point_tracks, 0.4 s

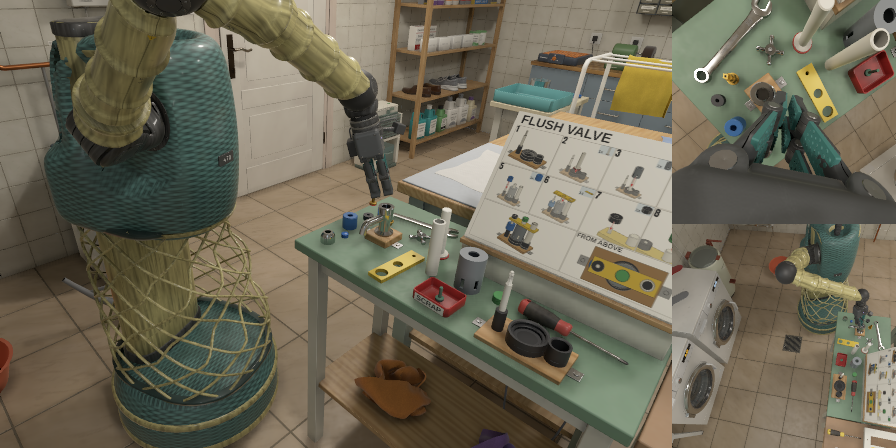R 105 -84 1046, 26 86 43, -12 47 -88, 6. Camera 587, 3 -87 -48
0: (368.0, 138.6, 0.994)
1: (380.1, 185.0, 1.057)
2: (379.8, 189.4, 1.034)

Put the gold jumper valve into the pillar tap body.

0: (381.2, 138.4, 1.022)
1: (392.1, 182.6, 1.088)
2: (393.7, 185.9, 1.071)
